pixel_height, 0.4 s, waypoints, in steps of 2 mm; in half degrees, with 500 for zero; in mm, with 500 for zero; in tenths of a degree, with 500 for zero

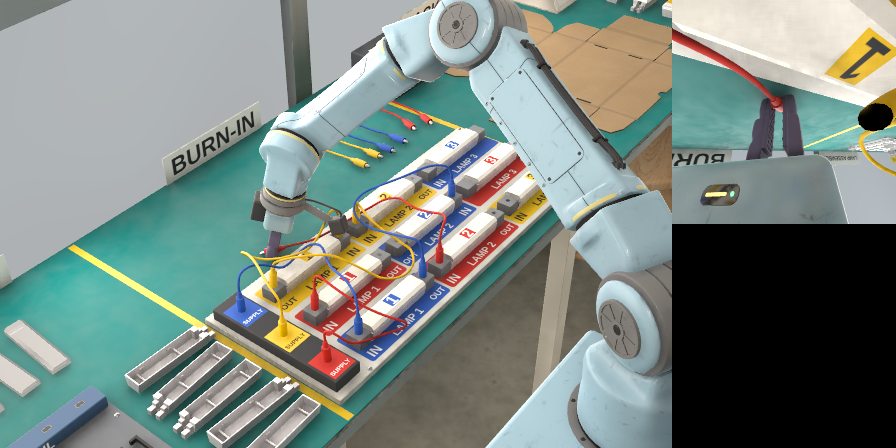R -134 933 1158, -24 97 0, -4 -2 -100, 10. Base. Camera 1750, -2 61 79, 100 4 0

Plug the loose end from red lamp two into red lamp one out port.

R290176482502482461490 B500500500
